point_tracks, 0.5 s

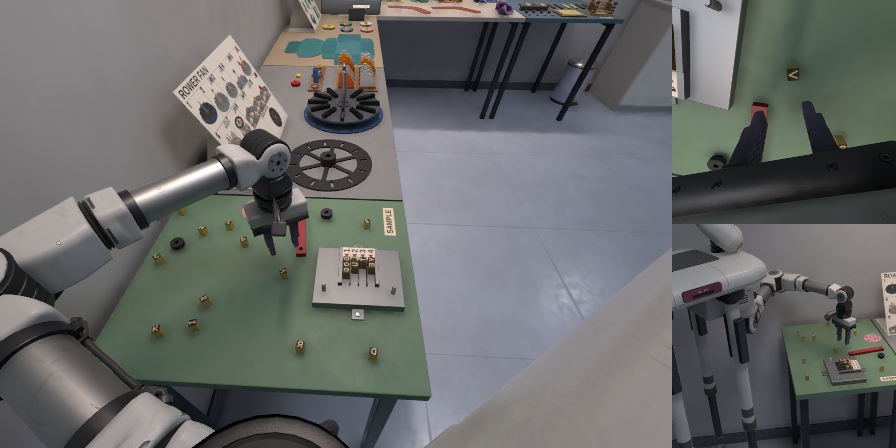R -112 44 660, 1 70 71, -89 33 -31, 40. Base. Camera 573, 0 -69 -72
0: (274.0, 201.2, 0.574)
1: (295.7, 238.7, 0.669)
2: (268.9, 248.5, 0.650)
base: (0.000, 0.000, 0.000)

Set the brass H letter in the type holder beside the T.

0: (208.5, 181.5, 0.617)
1: (233.6, 215.7, 0.721)
2: (213.9, 231.9, 0.685)
